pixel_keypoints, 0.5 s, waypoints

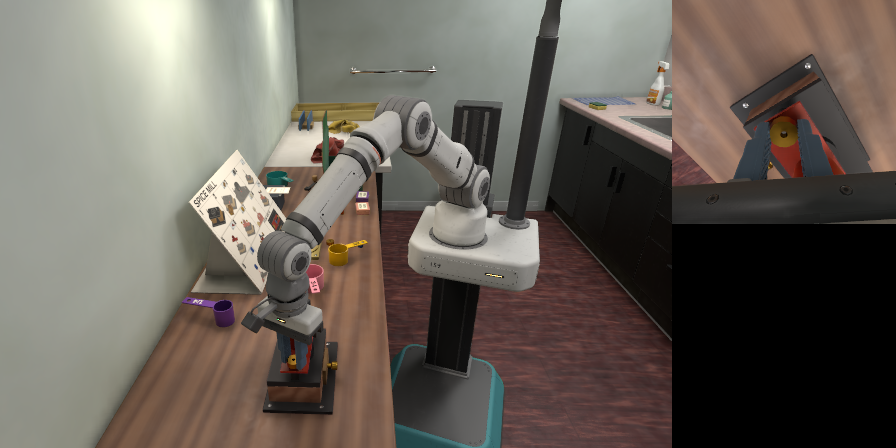R -79 252 820, 2 89 45, -86 -21 46, 24. Base. Camera 704, -2 -89 -45

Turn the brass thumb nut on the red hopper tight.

R452620500473697512442698487 B500500500
